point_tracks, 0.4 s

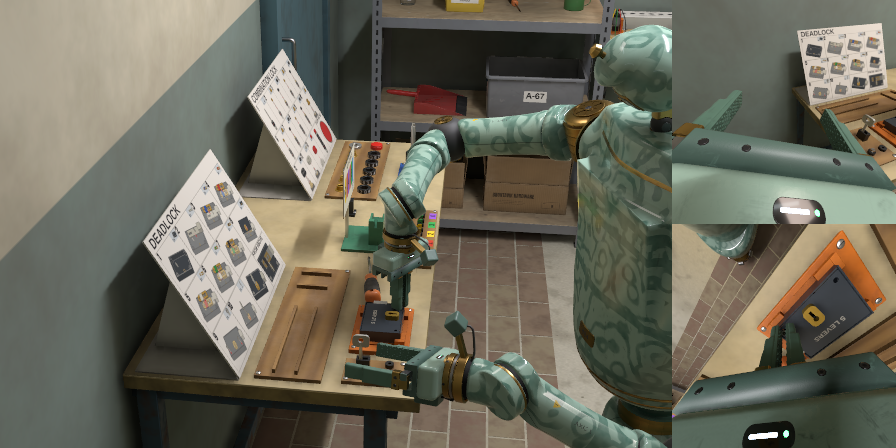R 123 149 1796, 1 90 44, -69 33 -65, 8. L 50 201 1375, -91 -11 40, 41 -12 90, 110. Base. Camera 966, -1 -90 -44
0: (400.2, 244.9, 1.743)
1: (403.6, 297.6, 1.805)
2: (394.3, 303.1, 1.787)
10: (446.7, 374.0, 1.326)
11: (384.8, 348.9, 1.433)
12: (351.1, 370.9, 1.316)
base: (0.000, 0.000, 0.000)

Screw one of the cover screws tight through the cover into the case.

0: (400.3, 245.0, 1.744)
1: (406.2, 296.2, 1.811)
2: (391.9, 304.7, 1.783)
10: (446.7, 374.0, 1.327)
11: (384.8, 348.9, 1.433)
12: (351.0, 370.9, 1.316)
base: (0.000, 0.000, 0.001)
